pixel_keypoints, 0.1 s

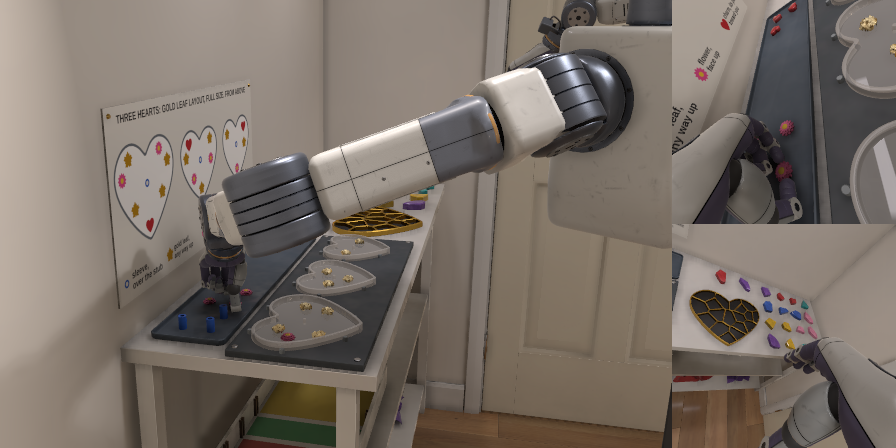R 416 -266 1521, -1 96 28, -70 -20 68, 96, tips 15 -12 123, 21 106 124, 4 106 125, -13 107 122, -28 104 102. L -176 145 1189, 0 96 27, 21 27 -94, 10, tips 17 -29 106, 18 -63 107, 6 -44 73, -10 -40 64, -21 -39 58. Base. Camera 456, 0 -96 -27

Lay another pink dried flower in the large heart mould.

R689238500 L397509495400612497399605493t500499500i500501500m500500498r500499499l500500499 B500500500
